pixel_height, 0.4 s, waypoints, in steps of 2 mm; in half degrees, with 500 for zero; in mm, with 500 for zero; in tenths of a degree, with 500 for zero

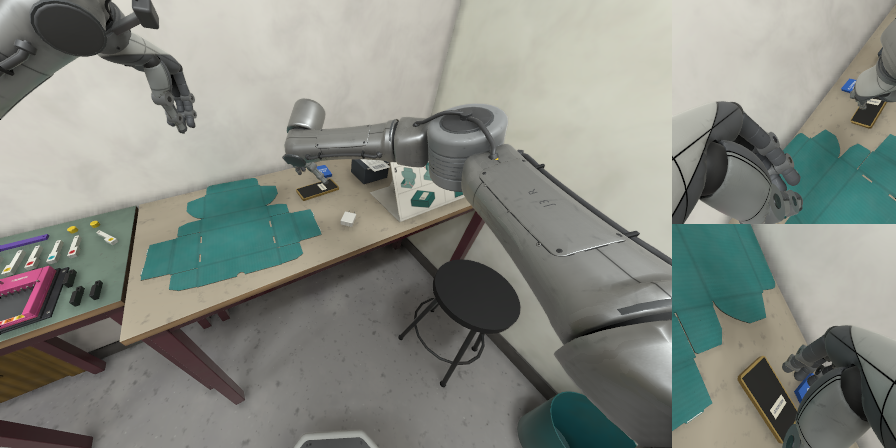R -78 420 670, 34 93 14, -64 12 76, 104, tips 9 -10 133, 25 112 135, 7 113 135, -11 113 131. L -290 176 467, 0 100 0, 5 0 -100, 5, tips 17 -40 134, 24 -61 135, 7 -61 135, -11 -62 131. Base. Camera 1429, 0 69 73, 100 0 0

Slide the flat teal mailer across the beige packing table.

R305182499475507512500t500500500i500500500m500500500r500500500 L182121626500500500501t500500500i500500500m500500500r500500500 B500500500
